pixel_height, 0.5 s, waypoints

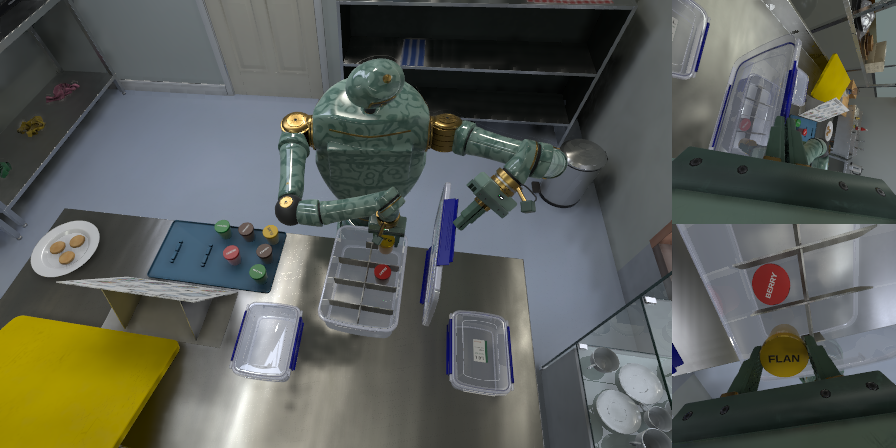R 92 1079 677, 0 100 0, -98 0 21, 54. L 247 779 532, -69 64 -35, -71 -69 13, 2. Base. Camera 1204, -5 82 57, 100 7 0

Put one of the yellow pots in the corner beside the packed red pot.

R384252055499500501492 L459222427500500501498 B500500500
